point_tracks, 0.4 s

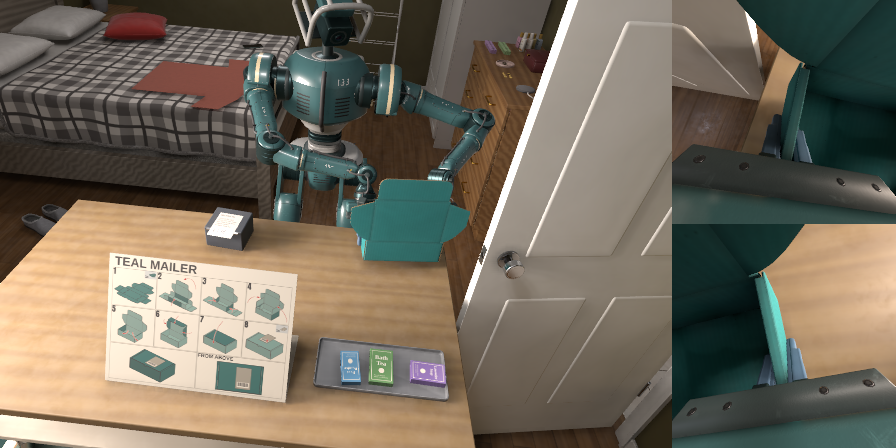R 83 54 1428, -4 98 17, -100 -3 -7, 9. L 309 68 1437, -5 98 18, -100 -3 -8, 9. Base. Camera 973, 7 -79 -61
0: (363.9, 202.2, 1.408)
1: (366.5, 240.6, 1.429)
2: (357.2, 240.3, 1.427)
10: (437.0, 206.7, 1.415)
11: (429.1, 244.5, 1.435)
12: (438.3, 244.8, 1.438)
base: (0.000, 0.000, 0.000)

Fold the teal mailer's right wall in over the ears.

0: (363.8, 202.0, 1.408)
1: (366.2, 240.5, 1.429)
2: (357.4, 240.2, 1.427)
10: (436.9, 206.8, 1.415)
11: (429.4, 244.6, 1.436)
12: (438.1, 244.8, 1.438)
base: (-0.007, 0.036, -0.206)
